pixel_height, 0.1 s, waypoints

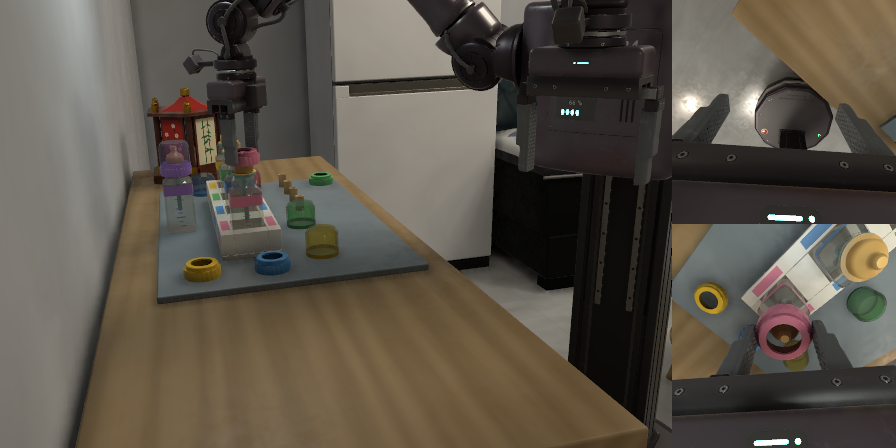R -163 205 1062, 0 100 0, 39 0 92, 56. L 254 154 669, 0 100 0, -77 0 63, 110. Base. Camera 384, -1 30 95, 100 3 0

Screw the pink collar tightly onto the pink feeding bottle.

R242167155500500500494 L581165230500500500500 B500500500
